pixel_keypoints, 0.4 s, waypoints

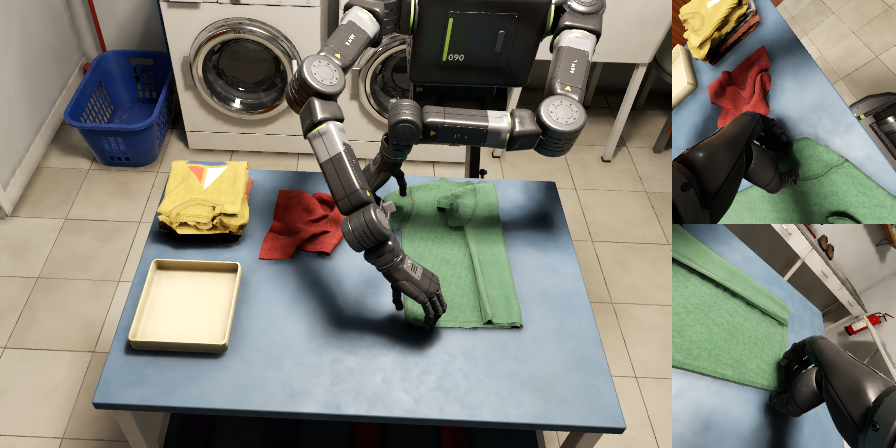R 155 166 1226, -2 75 66, 96 20 -21, 43, tips 15 18 124, 21 76 126, 4 76 125, -12 77 122, -28 78 109. L 122 -64 1417, 41 61 68, 91 -31 -27, 44, tips 15 -17 124, 21 -76 125, 4 -76 125, -13 -77 122, -28 -78 109. Base. Camera 1034, 2 -69 -73

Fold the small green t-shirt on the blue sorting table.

R583568511563626509590636511t500500500i500500500m500500500r500500500l500500500 L528416514564458509537474513t500500500i500500500m500500500r500500500l500500500 B500500500
